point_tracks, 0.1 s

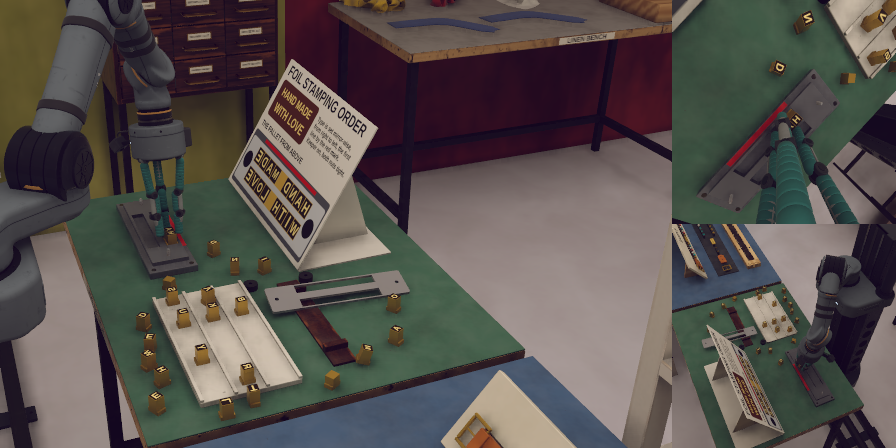R -320 5 1731, 7 96 26, 37 22 -90, 26. Base. Camera 853, 2 -88 -47
0: (159.7, 163.9, 1.700)
1: (164.6, 223.0, 1.752)
2: (169.5, 228.3, 1.711)
base: (0.000, 0.000, 0.000)

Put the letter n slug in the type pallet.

0: (161.5, 155.9, 1.687)
1: (165.8, 215.6, 1.739)
2: (172.0, 220.8, 1.699)
